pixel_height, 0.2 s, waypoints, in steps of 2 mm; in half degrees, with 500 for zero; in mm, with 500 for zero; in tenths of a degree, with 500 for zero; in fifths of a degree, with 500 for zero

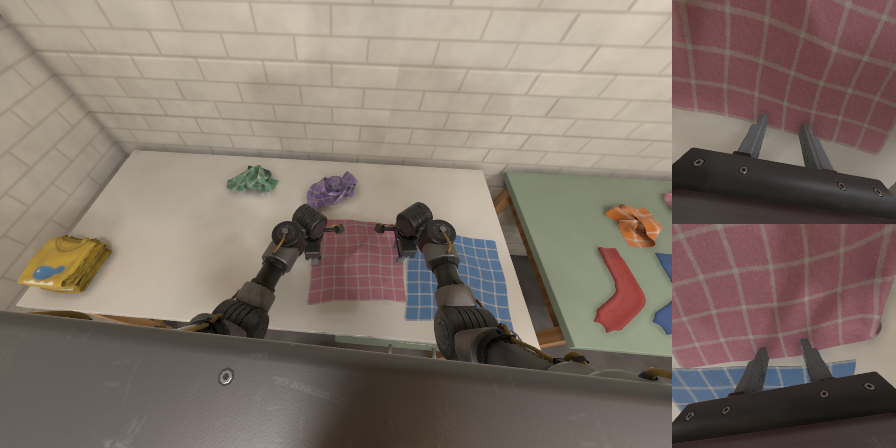R 214 776 382, 0 100 0, -3 0 100, 45. L -70 775 375, 0 100 0, 3 0 -100, 44. Base. Head 6 57. Camera 1598, 0 84 54, 100 0 0

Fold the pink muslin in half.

R398252409500500500500 L315254408500500500501 B500500501 E504502
